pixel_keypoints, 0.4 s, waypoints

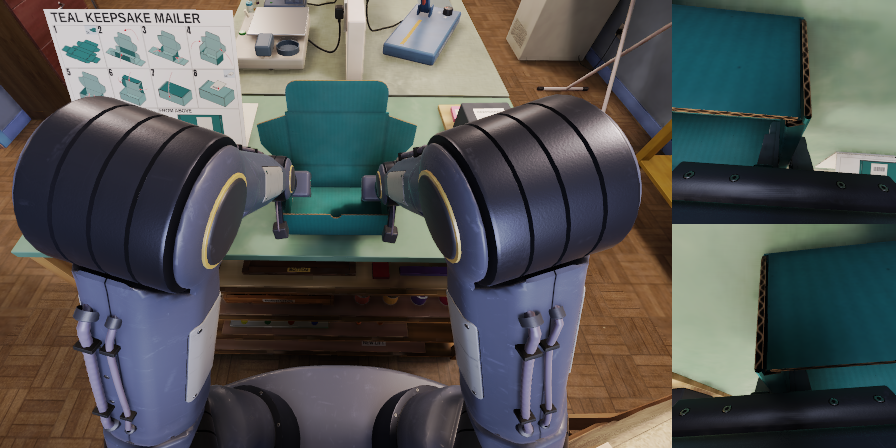R 106 -70 728, 1 -3 100, -100 -1 1, 9. L -104 -80 721, 0 -5 100, -100 -1 0, 8. Base. Head 0 54. Camera 577, 0 -58 -81

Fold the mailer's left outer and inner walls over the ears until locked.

R554446503551452503541451503 L443442510445448509461448508 B500500500
